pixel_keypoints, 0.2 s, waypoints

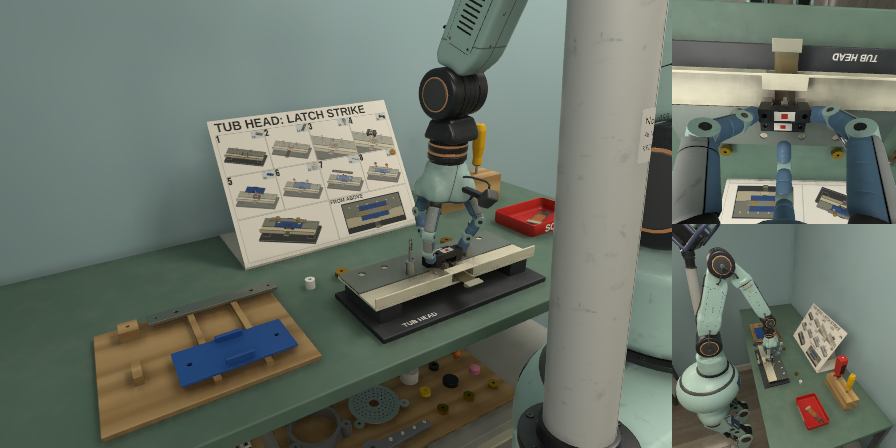R 174 35 774, 2 90 43, -100 2 0, 52, tips 0 -38 147, 33 20 147, -22 13 144. Base. Camera 422, -4 -92 -39

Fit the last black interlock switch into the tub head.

R607429500619529500585530500t500510498i491488497m500500500 B500500500
